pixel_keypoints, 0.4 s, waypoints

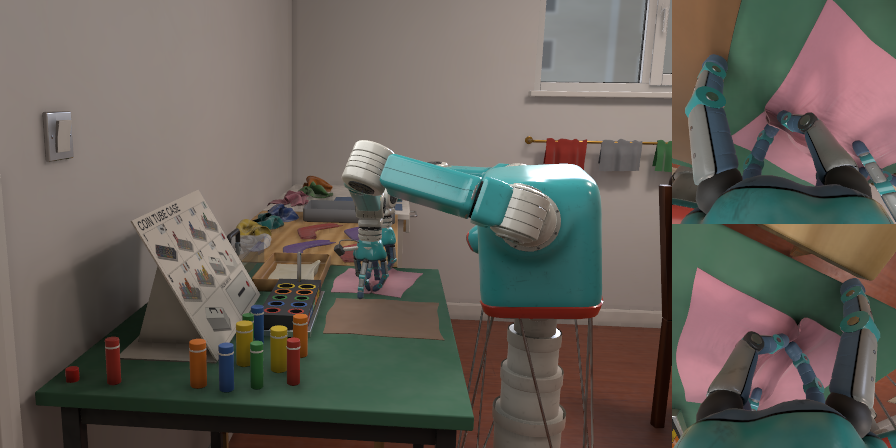R 125 130 1840, -2 98 19, 87 11 -47, 0, tips 0 -2 120, 76 0 122, 0 11 120, -76 0 121. L 86 162 1662, 0 98 19, -94 -7 33, 0, tips 0 -1 121, 76 0 121, 0 -14 121, -76 0 122. Base. Camera 481, 1 -98 -19

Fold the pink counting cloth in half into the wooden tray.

R543489497537550498547551496t500519484i500500500m500472477r500500500 L534506496t500481485i500500500m500527481r500500499 B500500500
